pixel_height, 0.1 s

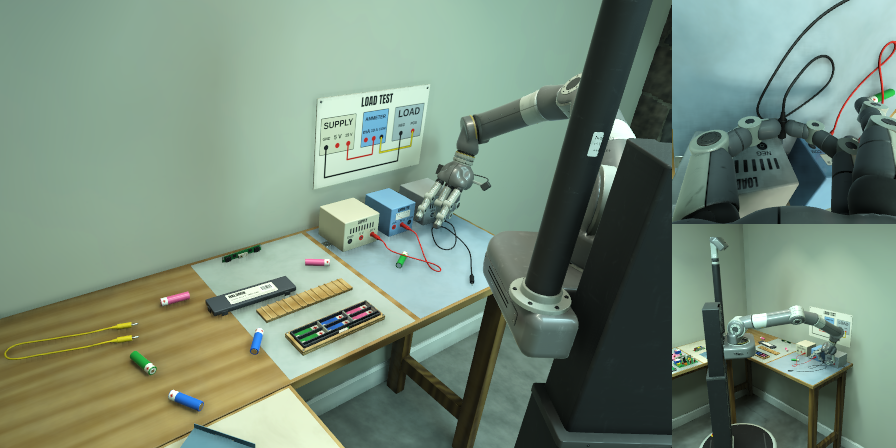R 360 711 1408, -25 94 -24, -55 -35 -76, 4, tips 0 -16 158, 30 100 174, 0 11 161, -30 101 174. Base. Camera 753, 3 47 88, 100 -6 0

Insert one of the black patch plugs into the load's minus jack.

R441217044483504509496t500503498i500506497m500496498r500505497 B500500500
